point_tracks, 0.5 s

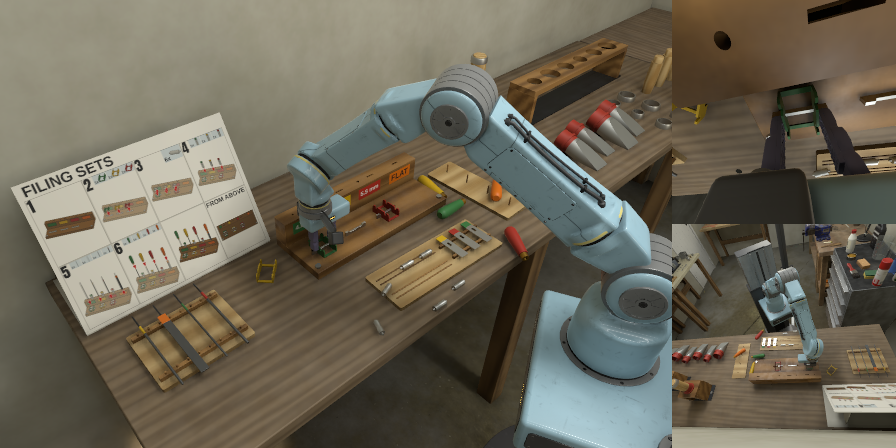R -41 42 1169, 1 77 63, 76 -41 50, 34. Camera 819, -1 -77 -63
0: (313.7, 197.3, 1.093)
1: (305.4, 248.2, 1.156)
2: (325.4, 237.2, 1.183)

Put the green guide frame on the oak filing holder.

0: (313.6, 197.8, 1.094)
1: (302.6, 250.2, 1.152)
2: (328.0, 236.1, 1.187)
